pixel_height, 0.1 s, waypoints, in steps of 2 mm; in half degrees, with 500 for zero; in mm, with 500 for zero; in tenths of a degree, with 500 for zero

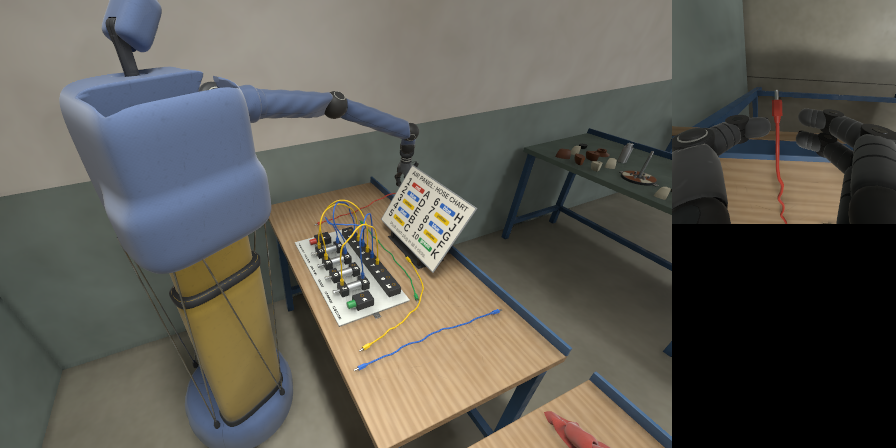R 364 942 1695, 1 100 0, 38 0 -92, 31, tips 0 -28 159, 15 26 160, -15 26 160. Base. Camera 1847, -1 57 82, 100 2 0

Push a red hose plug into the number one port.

R402187462499500500499t500500500i500500500m500500500 B500500500
